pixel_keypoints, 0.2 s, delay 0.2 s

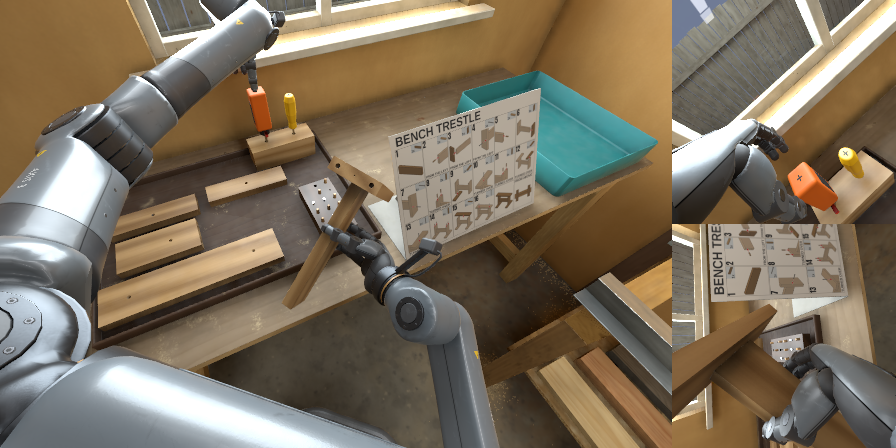R 1 11 570, -82 -51 24, 30 -3 96, 63, tips 17 8 124, 27 88 125, 6 88 125, -16 88 121. L -208 -361 749, -1 58 82, 31 78 -55, 66, tips 17 -5 124, 27 -88 125, 6 -88 125, -16 -88 121. Base. Camera 1499, 0 -60 -80

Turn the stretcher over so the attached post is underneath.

R546572501490508502493520480t505548487i501472497m498482497r495493500 L402196499417293496412264502t500501500i500500500m500500500r500500500 B500500500
